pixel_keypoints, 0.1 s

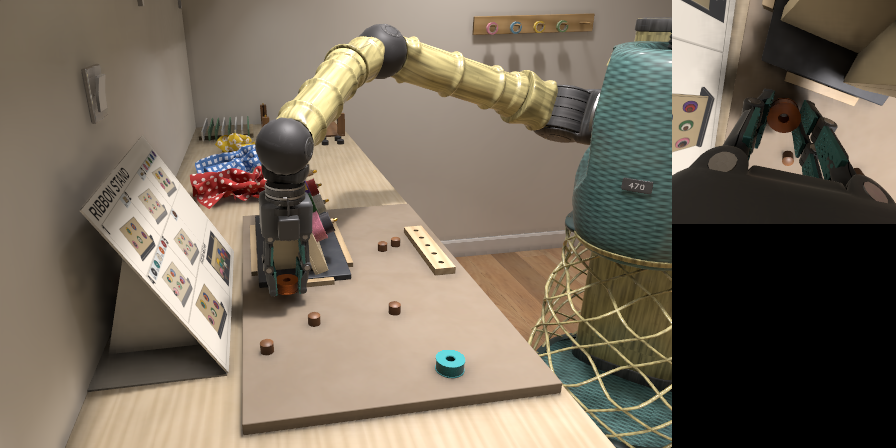R -84 93 906, -2 92 40, 98 -6 20, 36. Base. Camera 1262, -2 -93 -37

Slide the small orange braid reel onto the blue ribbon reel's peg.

R473460489454556494479554498 B500500500
